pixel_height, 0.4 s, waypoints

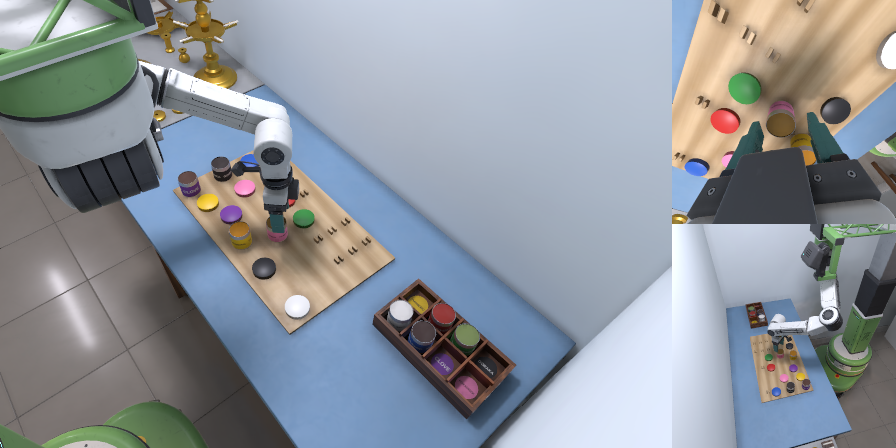R -109 841 696, 0 100 0, -7 0 -100, 64. Base. Camera 935, 2 78 63, 100 -3 0

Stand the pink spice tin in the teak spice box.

R275212092500501500500 B500500500
